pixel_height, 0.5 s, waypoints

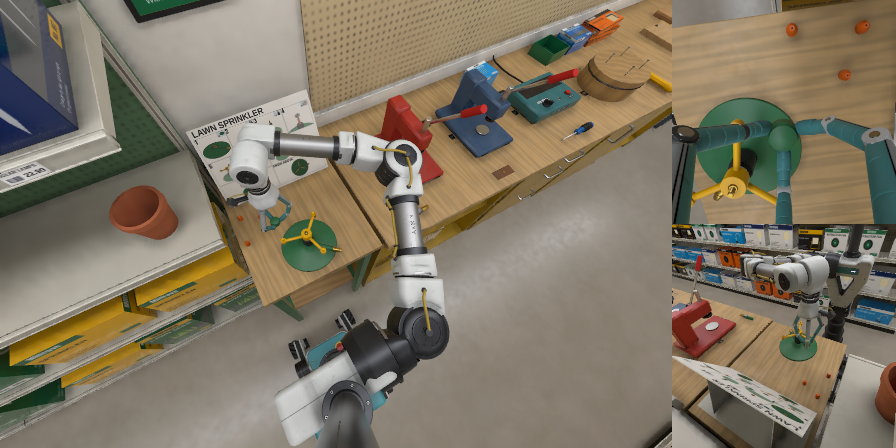R -196 771 369, -1 100 0, 17 0 99, 26, tips 0 -21 198, 17 10 198, -15 9 198. Camera 902, 0 91 42, 100 0 0

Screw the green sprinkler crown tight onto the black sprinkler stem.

R294224145500400499485t500511497i483490494m515490494
